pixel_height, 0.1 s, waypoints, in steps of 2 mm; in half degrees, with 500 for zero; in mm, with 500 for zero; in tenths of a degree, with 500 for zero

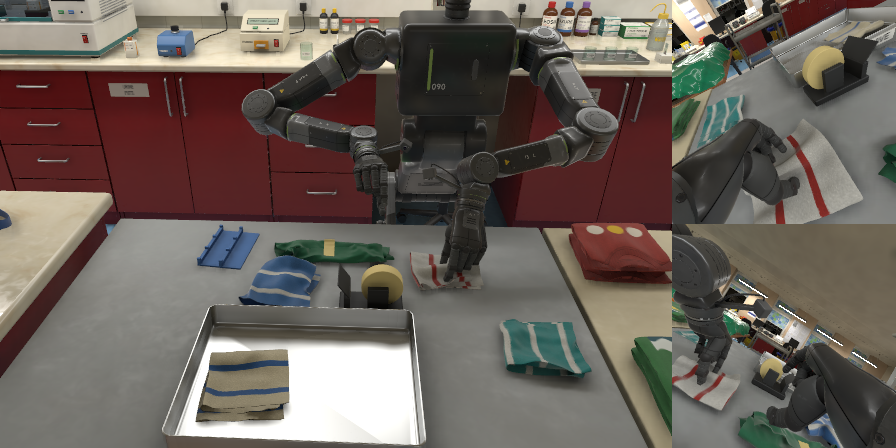R 103 607 1115, 12 70 -70, -2 -71 -71, 37, tips 15 11 124, 15 82 126, 6 44 74, -10 40 66, -21 39 59. L 233 702 1003, -25 97 1, 3 0 100, 25, tips 15 -18 124, 15 -74 125, 7 -43 73, -10 -41 65, -21 -39 59. Base. Camera 1520, 0 51 86, 100 0 0

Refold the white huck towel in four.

R382201456501500500501t500500500i500499500m500500499r500500500l500500499 L444266409500500501507t500503500i500496500m500500500r500500501l500500499 B500500500
